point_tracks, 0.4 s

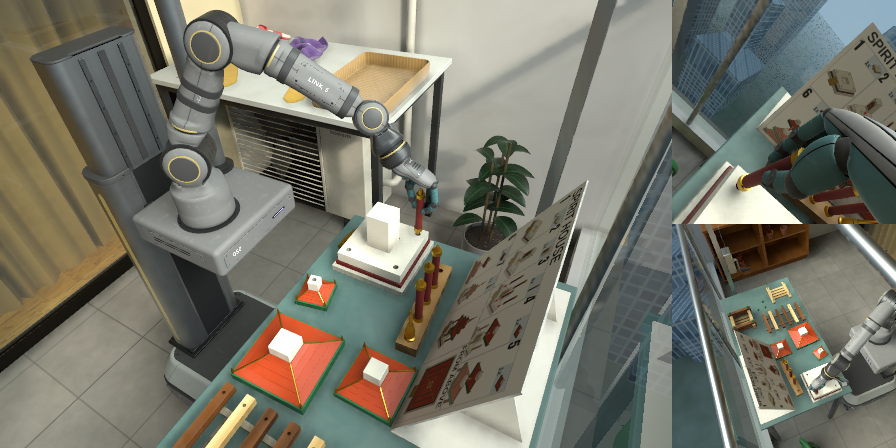R 177 -39 906, 9 74 66, 85 29 -44, 9, tips 13 27 105, 18 48 106, 3 50 106. Camera 708, -8 -75 -66
0: (422.5, 155.8, 0.826)
1: (413.3, 202.5, 0.912)
2: (426.2, 206.2, 0.900)
3: (0.013, 0.027, 0.105)
4: (0.018, 0.048, 0.106)
5: (0.003, 0.050, 0.106)

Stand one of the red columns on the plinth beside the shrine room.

0: (422.1, 161.3, 0.835)
1: (414.9, 207.4, 0.919)
2: (423.7, 210.0, 0.911)
3: (0.013, 0.032, 0.103)
4: (0.017, 0.043, 0.104)
5: (0.003, 0.048, 0.105)
